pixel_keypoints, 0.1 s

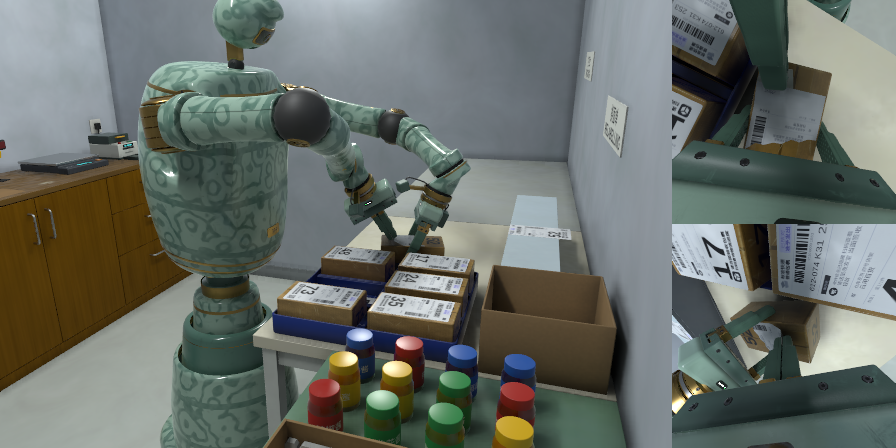R 127 21 1203, 52 74 43, -85 46 26, 0. L 177 56 1231, -38 87 31, 11 -29 95, 81. Base. Camera 475, -2 -95 -30

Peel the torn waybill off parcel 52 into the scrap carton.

R526453500556508500548514500 L595468501572525498573546504 B500500500
